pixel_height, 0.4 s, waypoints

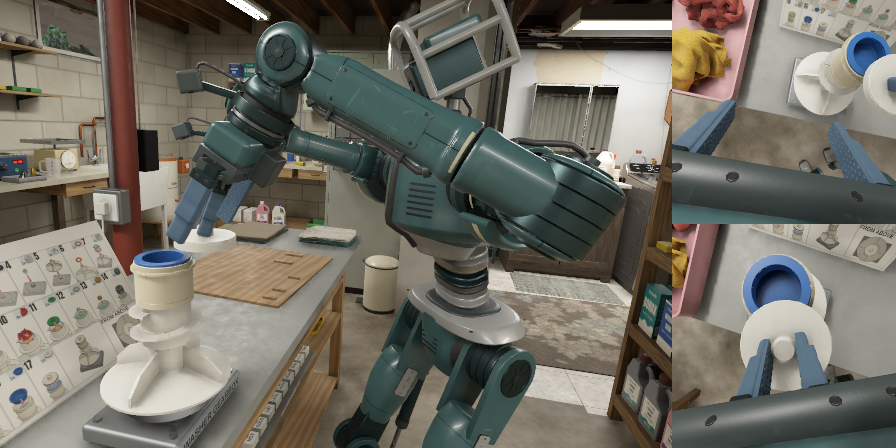R -207 173 688, -33 94 -10, -30 0 95, 24. L -148 117 496, -48 87 10, 22 1 97, 98. Base. Camera 507, 1 22 97, 100 -5 0

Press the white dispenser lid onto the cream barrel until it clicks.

R191226333500500500476 L205219390500500500500 B500500500
